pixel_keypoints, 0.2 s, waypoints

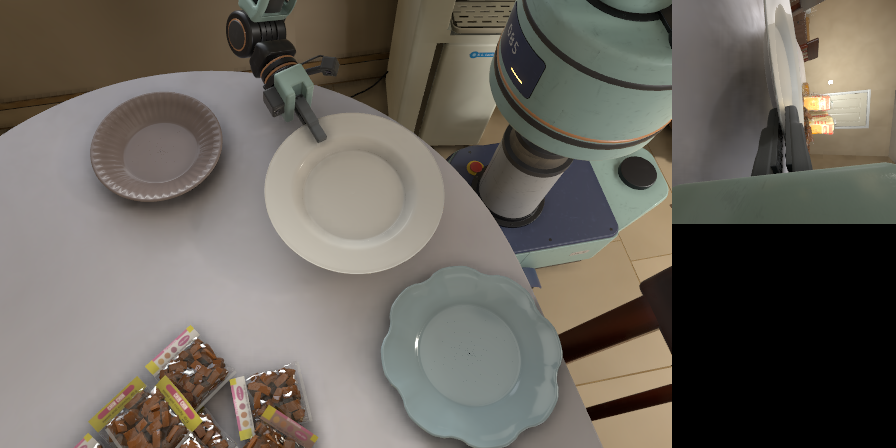R -16 -118 862, 50 85 -19, 11 -28 -95, 4. Camera 785, 2 -43 -90

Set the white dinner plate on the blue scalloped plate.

R452291495489385487491377492
